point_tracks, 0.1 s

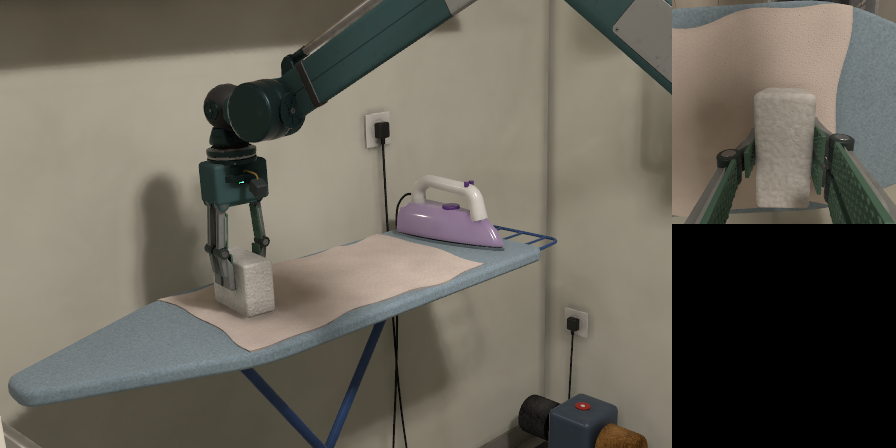R -176 87 1510, 5 97 25, -81 19 -56, 59. Camera 1417, -5 -97 -26
0: (235.4, 207.0, 1.480)
1: (259.2, 264.8, 1.532)
2: (222.0, 274.3, 1.488)

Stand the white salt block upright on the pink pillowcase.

0: (235.7, 206.6, 1.479)
1: (257.2, 265.0, 1.529)
2: (224.5, 273.3, 1.490)
